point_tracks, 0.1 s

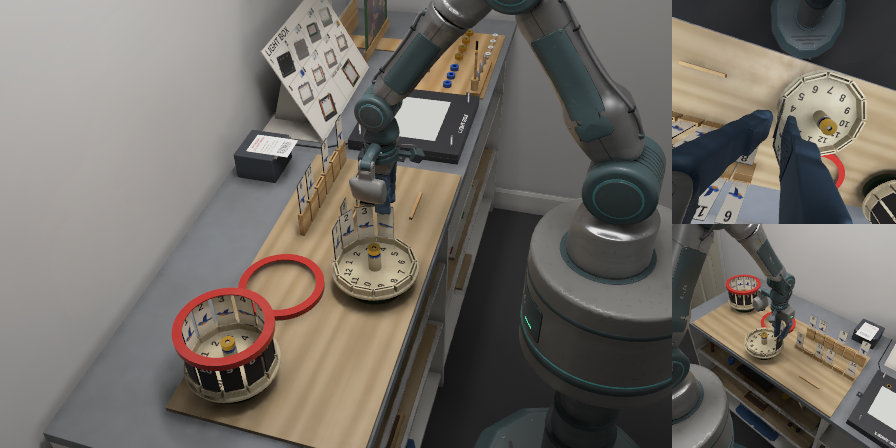R 101 -37 1578, 8 76 65, -33 64 -70, 16. Base. Camera 1175, -7 -75 -65
0: (380.3, 159.6, 1.500)
1: (385.0, 200.4, 1.591)
2: (380.1, 211.0, 1.566)
base: (0.000, 0.000, 0.000)

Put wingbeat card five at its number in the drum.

0: (379.6, 149.7, 1.490)
1: (384.1, 191.3, 1.581)
2: (379.8, 201.9, 1.556)
